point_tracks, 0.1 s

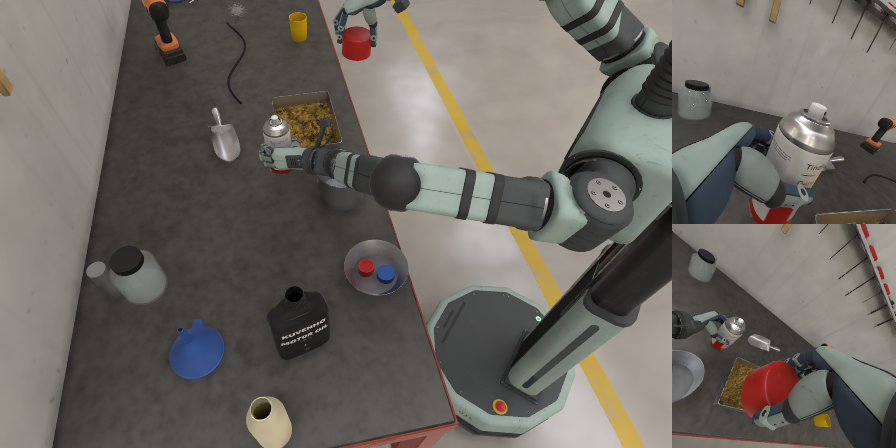R 46 -402 943, 1 58 82, -97 -20 15, 60, tips 13 4 106, 17 77 107, 3 75 105, -11 76 102. L -142 -198 1071, -33 -49 81, 93 -30 20, 62, tips 12 -4 105, 18 -80 107, 3 -76 105, -11 -76 103. Camera 910, -1 -59 -81
0: (358.2, -18.9, 0.845)
1: (374.3, 40.5, 0.937)
2: (338.6, 35.6, 0.949)
3: (0.013, 0.004, 0.106)
4: (0.017, 0.077, 0.107)
5: (0.003, 0.075, 0.105)
6: (-0.011, 0.076, 0.102)
10: (289.3, 161.0, 0.975)
11: (293.1, 138.4, 1.080)
12: (261.4, 147.0, 1.063)
13: (0.012, -0.004, 0.105)
14: (0.018, -0.080, 0.107)
15: (0.003, -0.076, 0.105)
16: (-0.011, -0.076, 0.103)

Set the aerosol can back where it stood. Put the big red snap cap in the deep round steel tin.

0: (358.7, -19.2, 0.845)
1: (371.3, 39.8, 0.938)
2: (342.4, 35.8, 0.948)
3: (0.014, 0.034, 0.104)
4: (0.017, 0.063, 0.108)
5: (0.003, 0.063, 0.103)
10: (282.6, 182.2, 0.974)
11: (282.9, 158.4, 1.077)
12: (257.1, 166.2, 1.063)
13: (0.014, -0.042, 0.097)
14: (0.017, -0.068, 0.108)
15: (0.004, -0.065, 0.103)
16: (-0.010, -0.070, 0.103)
